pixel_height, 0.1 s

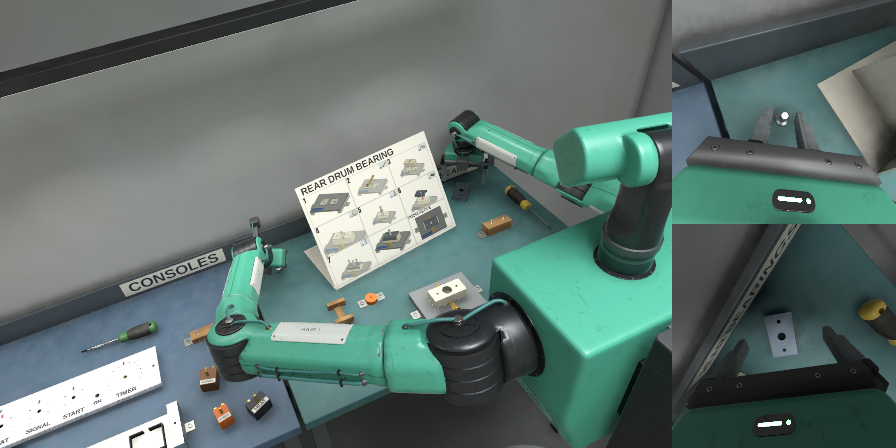R 279 1018 1322, 5 99 11, 94 -1 -34, 110. L -301 1030 1041, 9 77 63, 99 0 -15, 32. Base. Camera 1074, -8 66 75, 99 12 0

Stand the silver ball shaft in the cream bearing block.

R463178056 L275260044501500500468 B500500500
